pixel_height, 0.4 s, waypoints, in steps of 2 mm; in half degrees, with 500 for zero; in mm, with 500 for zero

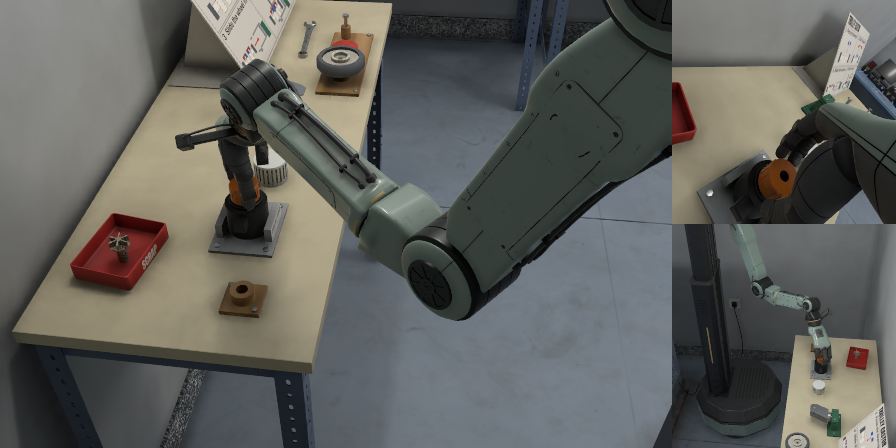R -166 725 926, 1 100 0, -28 0 96, 54, tips 20 19 149, 31 92 150, 9 92 150, -13 49 80. Camera 1657, -2 66 75, 100 3 0

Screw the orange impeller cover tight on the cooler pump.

R242183466499442501501t500499500i500500500m500500500r500500500
